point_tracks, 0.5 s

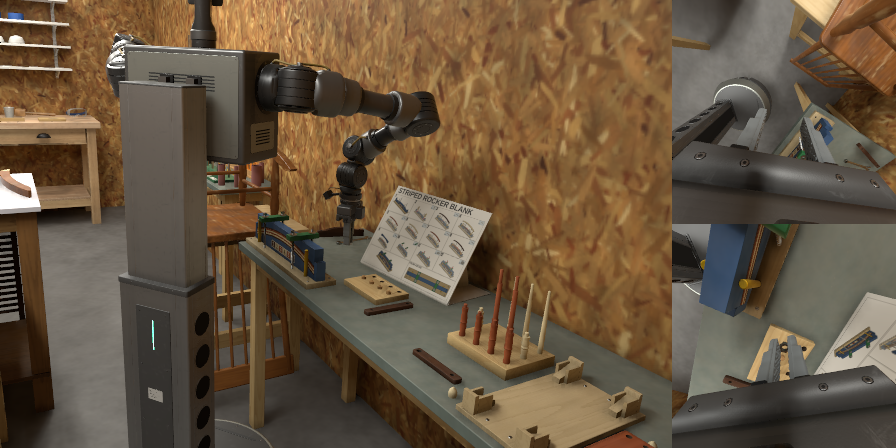R 38 51 1799, -5 96 27, 37 -24 90, 12. L -492 -219 2028, -5 96 27, 66 -17 73, 48. Base. Camera 667, 5 -96 -27
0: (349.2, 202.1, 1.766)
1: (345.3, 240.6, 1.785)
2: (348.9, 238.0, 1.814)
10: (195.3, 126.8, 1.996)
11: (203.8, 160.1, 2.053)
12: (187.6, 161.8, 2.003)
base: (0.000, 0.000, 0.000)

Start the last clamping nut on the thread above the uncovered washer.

0: (317.1, 181.5, 1.808)
1: (317.0, 218.9, 1.832)
2: (314.4, 217.3, 1.850)
10: (195.2, 126.8, 1.996)
11: (203.7, 160.1, 2.053)
12: (187.5, 161.8, 2.003)
